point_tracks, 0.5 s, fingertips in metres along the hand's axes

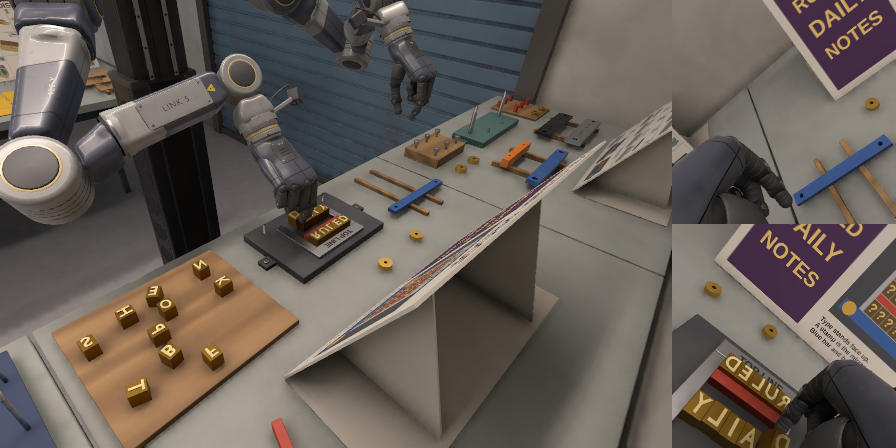R -71 -20 689, -5 81 59, 76 41 -50, 8, tips 15 30 124, 15 62 125, 7 45 62, -10 43 56, -22 42 50. L 150 -242 824, -7 79 61, -74 -45 50, 10, tips 15 -29 124, 15 -65 125, 6 -43 74, -10 -40 66, -21 -39 60. Base. Camera 1305, 5 -81 -59
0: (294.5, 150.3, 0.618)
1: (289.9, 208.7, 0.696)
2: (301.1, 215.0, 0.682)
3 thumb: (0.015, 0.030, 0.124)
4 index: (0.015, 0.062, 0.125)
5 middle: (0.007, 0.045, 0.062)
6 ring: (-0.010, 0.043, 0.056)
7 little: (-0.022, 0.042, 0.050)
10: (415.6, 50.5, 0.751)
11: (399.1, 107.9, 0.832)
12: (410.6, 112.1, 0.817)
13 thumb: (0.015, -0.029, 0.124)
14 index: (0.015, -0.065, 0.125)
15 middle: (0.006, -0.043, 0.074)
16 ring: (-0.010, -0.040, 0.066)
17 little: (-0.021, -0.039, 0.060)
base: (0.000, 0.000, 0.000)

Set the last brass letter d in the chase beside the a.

0: (296.6, 158.6, 0.630)
1: (293.4, 216.0, 0.705)
2: (301.4, 220.4, 0.696)
3 thumb: (0.016, 0.043, 0.120)
4 index: (0.017, 0.049, 0.121)
6 ring: (-0.011, 0.044, 0.055)
10: (415.6, 50.5, 0.751)
11: (399.1, 108.0, 0.832)
12: (410.5, 112.1, 0.817)
13 thumb: (0.015, -0.028, 0.124)
14 index: (0.015, -0.064, 0.125)
15 middle: (0.006, -0.043, 0.075)
16 ring: (-0.010, -0.041, 0.065)
